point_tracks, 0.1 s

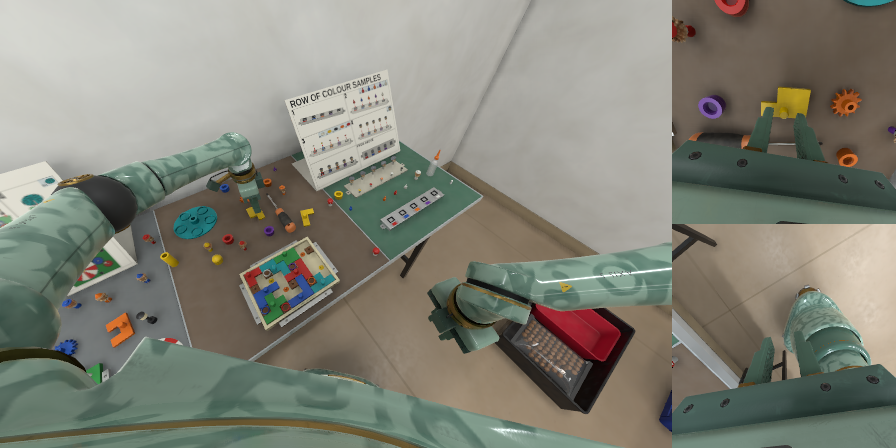R 218 214 471, 1 60 80, 33 75 -57, 28. L -259 -60 726, -2 61 79, -40 -73 55, 28. Base. Camera 584, 0 -60 -80
0: (464.9, 308.4, 0.374)
1: (432.3, 313.8, 0.484)
2: (445.9, 336.9, 0.457)
10: (243.6, 175.8, 0.631)
11: (253.5, 199.6, 0.740)
12: (256.5, 209.7, 0.713)
base: (0.000, 0.000, 0.000)

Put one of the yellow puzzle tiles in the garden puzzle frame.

10: (245.3, 178.8, 0.641)
11: (255.1, 202.7, 0.747)
12: (257.6, 211.0, 0.725)
